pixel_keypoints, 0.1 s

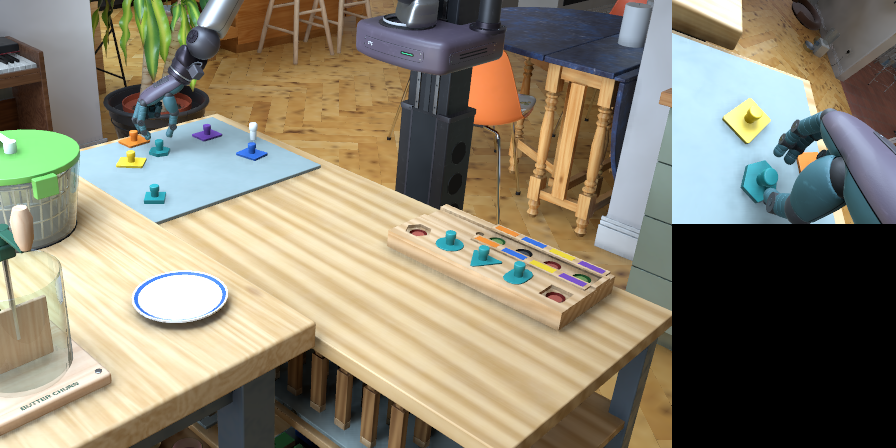R -417 -215 1885, -5 89 46, -96 8 -25, 34, tips 15 22 124, 24 71 125, 7 71 125, -10 40 66, -22 39 60. Base. Camera 751, 4 -89 -46

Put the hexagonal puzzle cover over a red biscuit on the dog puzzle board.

R320303505333375504314376505t500503500i500496500m499495500r500500500l501500499 B500500500
